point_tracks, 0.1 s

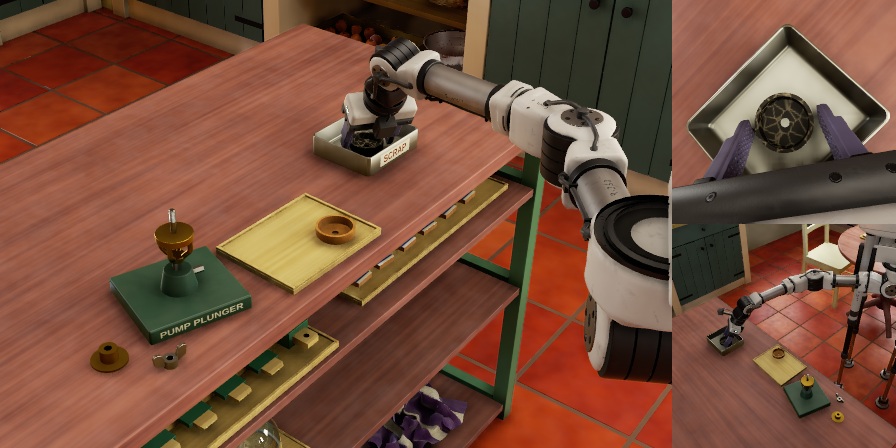R 54 -146 1703, -17 43 89, 95 -16 26, 68. Camera 851, 1 -83 -56
0: (381.3, 100.2, 1.597)
1: (342.1, 141.4, 1.692)
2: (390.7, 134.6, 1.715)

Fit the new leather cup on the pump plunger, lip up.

0: (381.6, 93.4, 1.591)
1: (342.2, 135.2, 1.685)
2: (391.0, 128.4, 1.708)
